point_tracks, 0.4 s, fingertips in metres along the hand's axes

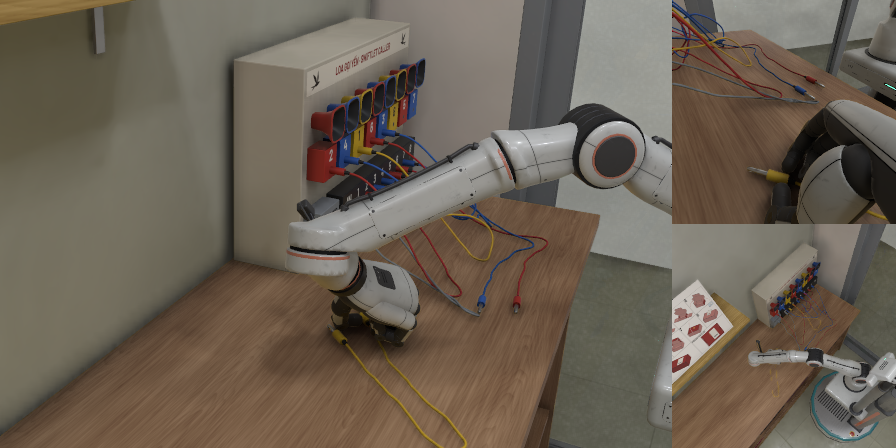R 50 167 1420, -19 62 76, 95 -6 29, 6, tips 24 47 154, 25 87 157, 9 61 105, -14 57 93, -30 55 84. Base. Camera 684, 4 -93 -37
0: (381.9, 283.0, 1.328)
1: (357.8, 324.8, 1.416)
2: (372.4, 323.3, 1.423)
3 thumb: (0.024, 0.047, 0.154)
4 index: (0.025, 0.087, 0.157)
5 middle: (0.009, 0.061, 0.105)
6 ring: (-0.014, 0.057, 0.093)
7 little: (-0.030, 0.055, 0.084)
base: (0.000, 0.000, 0.000)

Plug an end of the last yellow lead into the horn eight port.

0: (382.0, 282.9, 1.328)
1: (359.4, 324.6, 1.417)
2: (370.8, 323.4, 1.422)
3 thumb: (0.024, 0.051, 0.154)
4 index: (0.026, 0.079, 0.157)
7 little: (-0.030, 0.056, 0.084)
